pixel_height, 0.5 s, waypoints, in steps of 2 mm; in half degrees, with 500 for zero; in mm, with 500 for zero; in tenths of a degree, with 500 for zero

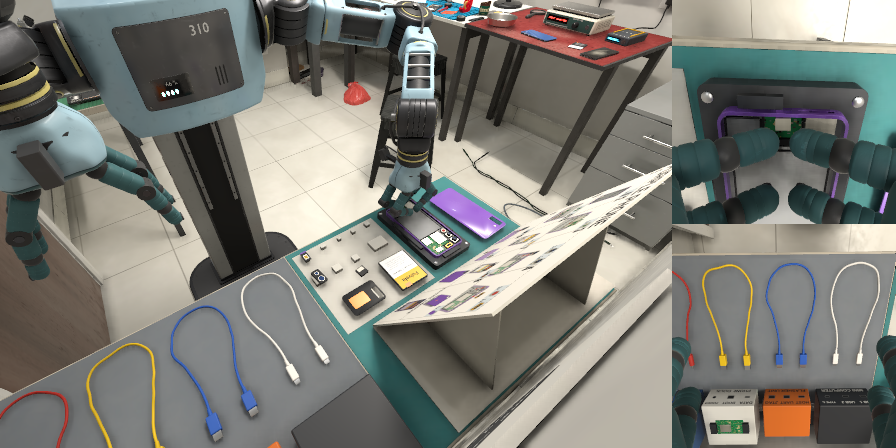R -255 250 246, 0 100 0, 83 0 56, 112, tips 19 -66 131, 19 66 131, -19 66 131, -19 -66 131. L 144 512 538, 4 100 -5, 82 0 58, 5, tips 19 11 109, 19 -10 109, -19 -10 109, -19 10 109. Base. Camera 1297, -2 71 70, 100 3 0

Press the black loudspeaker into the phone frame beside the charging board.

R105228523500500500500 L376255399485491488513t500507500i500493500m500493500r500507500 B500500500
